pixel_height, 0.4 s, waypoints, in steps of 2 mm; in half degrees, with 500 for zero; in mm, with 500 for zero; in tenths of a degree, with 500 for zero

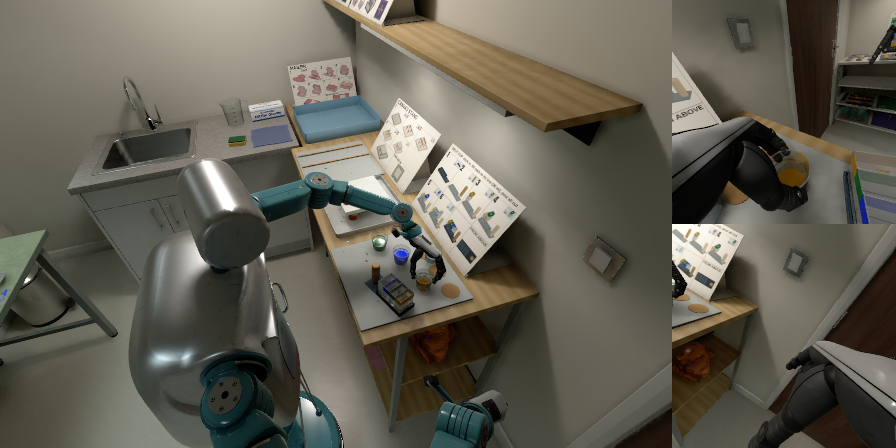R 244 805 285, -8 96 26, 96 0 29, 71, tips 15 -12 123, 16 105 124, 6 43 74. L 231 872 706, -15 85 -50, -96 0 29, 48, tips 15 -14 124, 21 -77 125, 4 -77 125. Base. Camera 1832, -4 66 75, 100 6 0

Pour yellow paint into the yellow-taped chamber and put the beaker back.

R471408513500500500499t500500500i500499500m500500500 L424276480500500500506t500503500i500496500m500496500 B500500500
